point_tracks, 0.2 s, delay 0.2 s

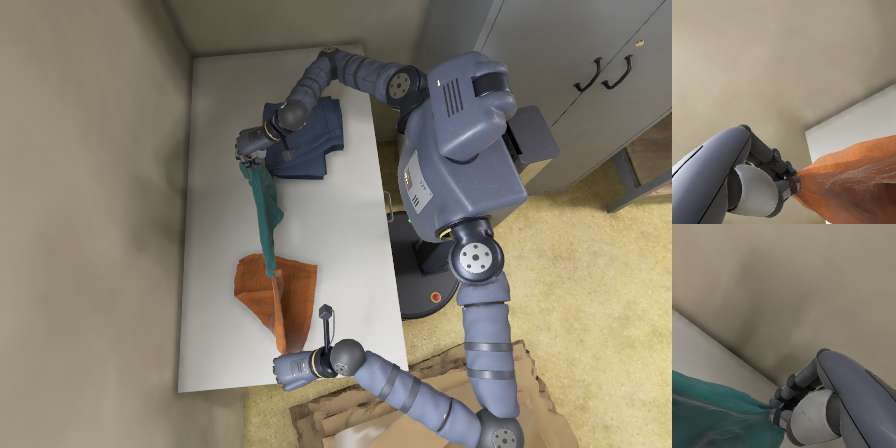R -248 -173 1094, -20 41 89, -96 8 -26, 0, tips 16 38 124, 22 52 126, 5 51 126, -13 47 122, -27 49 109. L -121 339 922, -22 33 92, 95 -15 29, 0, tips 23 -44 123, 23 -56 127, 6 -43 121, -12 -47 122, -28 -49 109. Base. Camera 2025, -2 -33 -94
0: (249.8, 138.2, 0.987)
1: (253.2, 163.1, 1.097)
2: (246.1, 163.4, 1.092)
3: (0.016, 0.038, 0.124)
4: (0.022, 0.052, 0.126)
5: (0.005, 0.051, 0.126)
6: (-0.013, 0.047, 0.122)
7: (-0.027, 0.049, 0.109)
10: (291.3, 361.9, 0.812)
11: (289.7, 360.7, 0.925)
12: (281.6, 362.8, 0.919)
13: (0.023, -0.044, 0.123)
14: (0.023, -0.056, 0.127)
15: (0.006, -0.043, 0.121)
16: (-0.012, -0.047, 0.122)
17: (-0.028, -0.049, 0.109)
base: (0.000, 0.000, 0.000)

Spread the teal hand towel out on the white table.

0: (250.7, 137.5, 0.986)
1: (253.9, 162.5, 1.095)
2: (246.9, 162.8, 1.090)
3: (0.021, 0.080, 0.099)
4: (0.017, 0.023, 0.111)
5: (0.005, 0.036, 0.118)
10: (292.5, 361.7, 0.811)
11: (290.6, 360.5, 0.923)
12: (282.5, 362.6, 0.918)
13: (0.022, -0.080, 0.100)
14: (0.018, -0.024, 0.112)
15: (0.005, -0.039, 0.119)
17: (-0.028, -0.050, 0.109)
